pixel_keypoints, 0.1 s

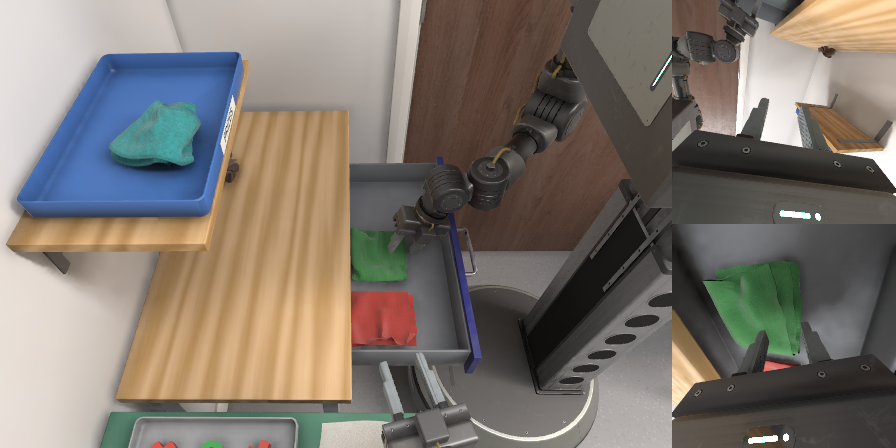R 156 56 1029, -31 60 73, 95 13 30, 46. L 95 203 625, -23 -71 67, -97 20 -13, 42. Base. Camera 1557, -2 -61 -79

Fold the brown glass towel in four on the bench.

R592479486555525487580529487 L598845500 B500500500
